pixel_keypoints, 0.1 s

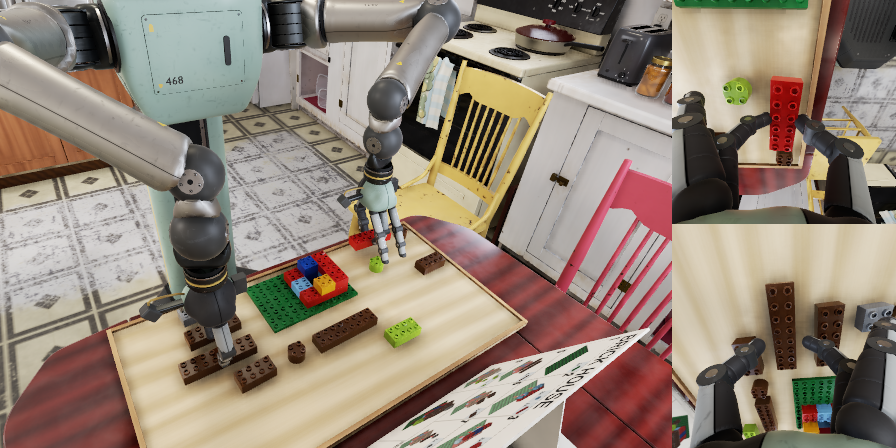R -197 198 710, -7 80 59, -54 -53 65, 43, tips 0 -31 145, 23 99 132, 0 29 147, -23 102 129. L 78 21 978, -6 80 60, -50 -54 67, 25, tips 0 22 144, 23 -90 139, 0 -21 146, -23 -90 139. Base. Camera 1411, 7 -80 -60

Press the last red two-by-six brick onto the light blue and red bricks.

R373600500389700498373656502t500499500i500503497m500500500r500500500 L531439463524501463527514470t500476490i500506503m500535481r500505503 B500500500
